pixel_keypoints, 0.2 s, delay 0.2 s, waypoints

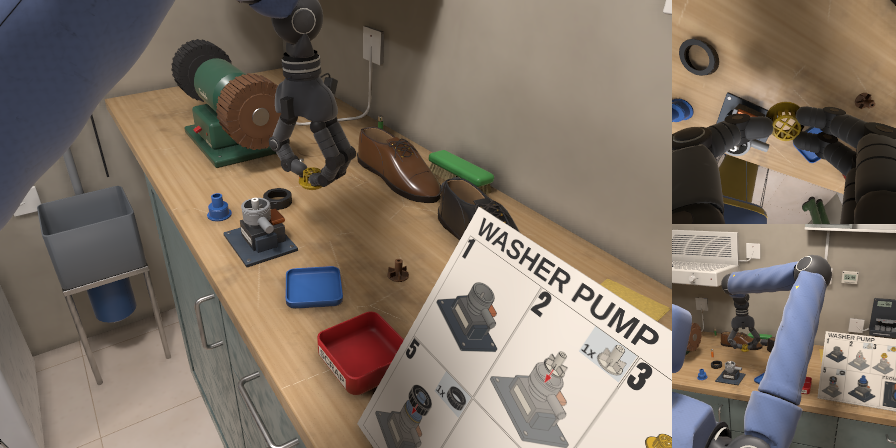R -43 -80 934, 6 86 51, 79 27 -54, 22, tips 0 -23 158, 15 22 160, -15 21 160. Base. Camera 559, -2 -85 -53

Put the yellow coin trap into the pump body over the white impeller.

R416338498418435494431440503t500504498i500496499m500496499 B500501500
